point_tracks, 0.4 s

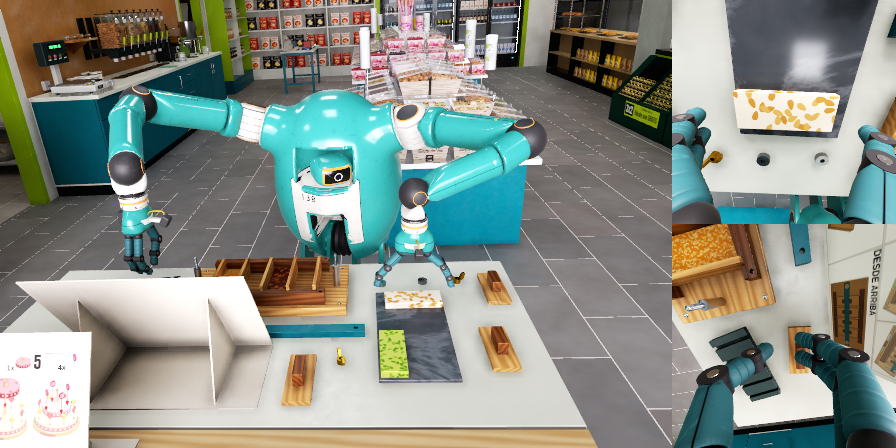R -438 93 1171, 5 91 42, -21 42 -88, 23, tips 0 -21 145, 12 20 147, -12 19 146. L 190 145 1221, 6 91 42, -100 3 6, 126, tips 0 89 137, 12 -87 138, -12 -87 138. Base. Camera 696, -5 -91 -40
0: (136.8, 215.9, 1.121)
1: (152.8, 258.4, 1.190)
2: (142.9, 267.4, 1.152)
3: (0.000, -0.021, 0.145)
4: (0.012, 0.020, 0.147)
5: (-0.012, 0.019, 0.146)
10: (413.3, 238.2, 1.171)
11: (382.8, 282.9, 1.226)
12: (443.1, 281.4, 1.216)
13: (0.000, 0.089, 0.137)
14: (0.012, -0.087, 0.138)
15: (-0.012, -0.087, 0.138)
base: (0.000, 0.000, 0.000)

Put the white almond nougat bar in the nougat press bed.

0: (136.8, 216.1, 1.121)
1: (152.7, 258.6, 1.190)
2: (142.9, 267.4, 1.152)
3: (0.000, -0.020, 0.146)
5: (-0.012, 0.020, 0.147)
10: (411.3, 249.2, 1.186)
11: (381.7, 293.7, 1.238)
12: (441.3, 292.0, 1.228)
13: (0.000, 0.083, 0.142)
14: (0.012, -0.081, 0.142)
15: (-0.012, -0.077, 0.145)
